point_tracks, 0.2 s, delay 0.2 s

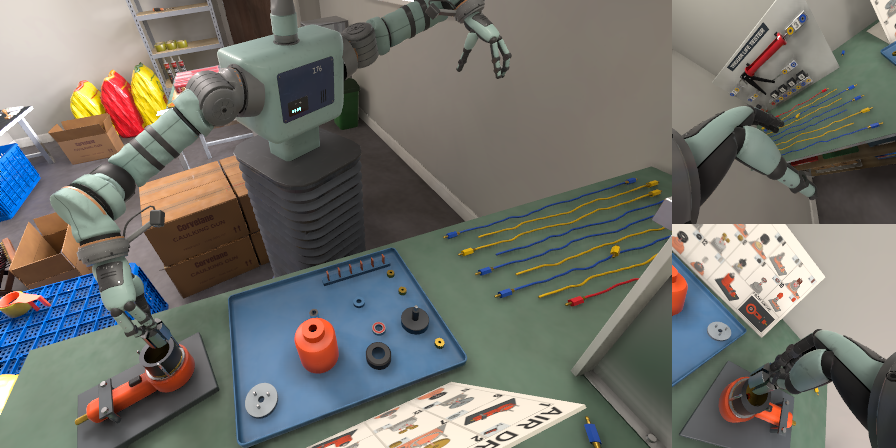R -305 158 528, 13 79 60, 33 54 -78, 1, tips 13 31 104, 21 44 106, 5 46 105. L 332 -356 762, 10 76 64, -67 -42 61, 81, tips 13 10 103, 18 -89 104, 3 -90 105. Base. Camera 609, -10 -76 -64
0: (104.4, 269.1, 0.456)
1: (146.3, 316.6, 0.536)
2: (144.8, 326.7, 0.520)
3: (0.013, 0.031, 0.104)
4: (0.021, 0.044, 0.106)
5: (0.005, 0.046, 0.105)
10: (488.6, 8.2, 0.685)
11: (458.7, 66.4, 0.792)
12: (499.5, 72.4, 0.731)
13: (0.013, 0.010, 0.103)
14: (0.018, -0.089, 0.104)
15: (0.003, -0.090, 0.105)
base: (0.000, 0.000, 0.000)

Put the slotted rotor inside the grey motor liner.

0: (100.0, 284.8, 0.468)
1: (141.2, 329.6, 0.547)
2: (139.0, 339.7, 0.531)
3: (0.014, 0.038, 0.102)
4: (0.019, 0.039, 0.104)
5: (0.005, 0.043, 0.103)
10: (488.5, 8.2, 0.685)
11: (458.6, 66.5, 0.792)
12: (499.4, 72.4, 0.731)
